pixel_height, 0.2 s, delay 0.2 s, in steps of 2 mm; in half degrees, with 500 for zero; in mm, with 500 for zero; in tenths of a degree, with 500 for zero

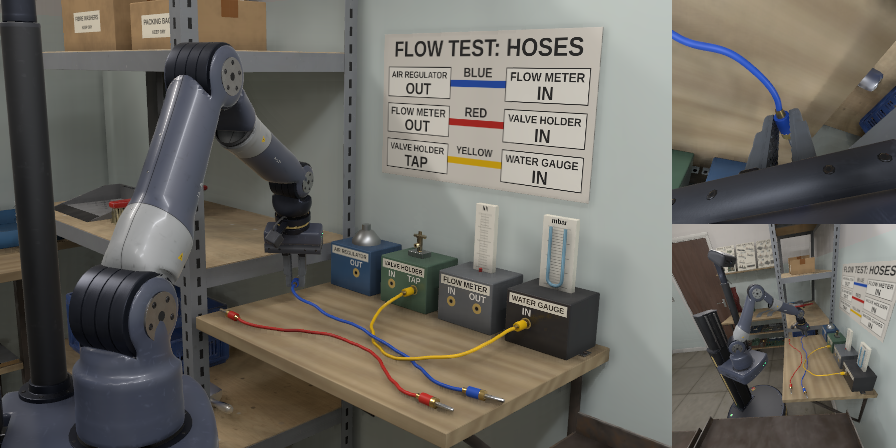R -79 426 1417, 2 97 25, -100 0 9, 15. Base. Camera 1345, 0 21 98, 100 -1 0

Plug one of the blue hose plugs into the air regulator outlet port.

R312277458500536499485
